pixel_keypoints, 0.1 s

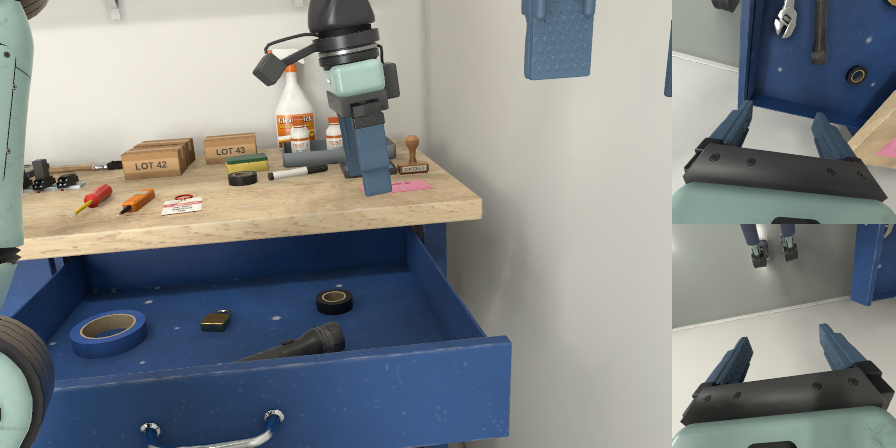R 107 -65 210, 7 95 30, -8 -29 95, 94. L 36 -58 633, 18 93 33, -16 -31 94, 83. Camera 416, -7 -95 -30

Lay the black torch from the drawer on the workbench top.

R815040500 L451340547475467541493501564
